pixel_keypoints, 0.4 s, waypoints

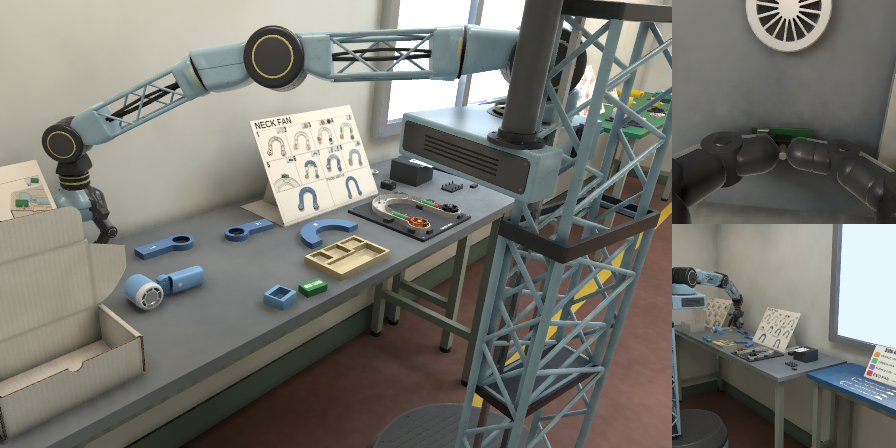R -568 78 1250, -7 91 40, -61 28 -74, 5, tips 0 -16 158, 30 114 166, 0 12 160, -30 118 163. Base. Camera 626, 7 -91 -40

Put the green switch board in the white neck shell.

R263448506271520504264524508t500502499i500499501m500498499r500498502 B500500500
